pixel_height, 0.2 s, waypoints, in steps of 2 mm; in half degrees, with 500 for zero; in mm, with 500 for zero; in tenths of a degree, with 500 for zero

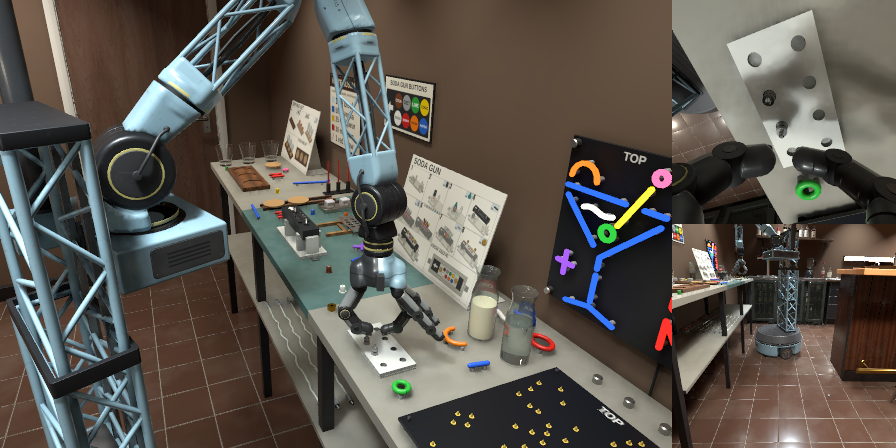R 84 590 856, 0 99 -11, 100 0 0, 13, tips 0 -19 157, 30 125 157, 0 17 160, -30 122 159. Base. Camera 1554, 0 37 93, 100 0 0

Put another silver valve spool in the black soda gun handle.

R376334480501499499501t500500500i500500500m500500500r500503497 B499500500
